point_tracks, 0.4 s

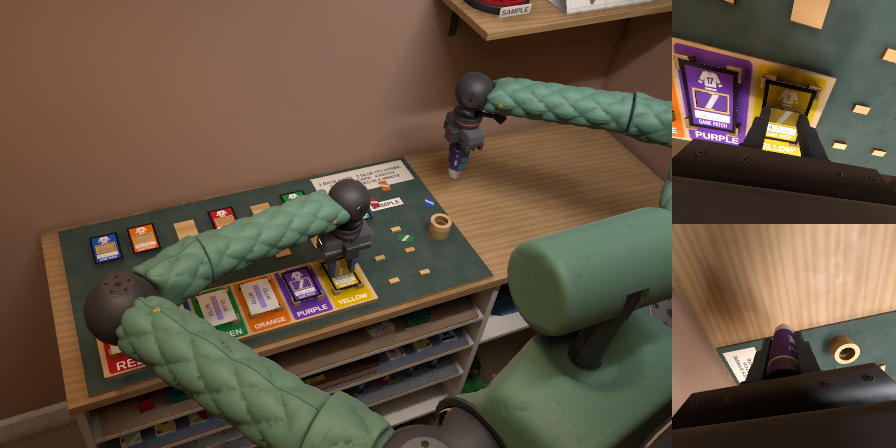R 305 -158 1693, -7 72 69, 39 66 -64, 29. L 12 101 1503, -7 71 70, 92 -23 33, 37. Base. Camera 1163, 7 -72 -69
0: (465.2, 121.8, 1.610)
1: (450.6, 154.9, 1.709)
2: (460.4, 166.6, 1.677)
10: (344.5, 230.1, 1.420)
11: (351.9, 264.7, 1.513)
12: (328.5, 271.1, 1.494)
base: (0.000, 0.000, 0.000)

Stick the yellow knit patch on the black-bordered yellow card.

0: (465.2, 121.7, 1.610)
1: (451.4, 155.8, 1.706)
2: (459.6, 165.6, 1.680)
10: (344.7, 230.5, 1.421)
11: (353.4, 264.7, 1.515)
12: (327.2, 271.8, 1.494)
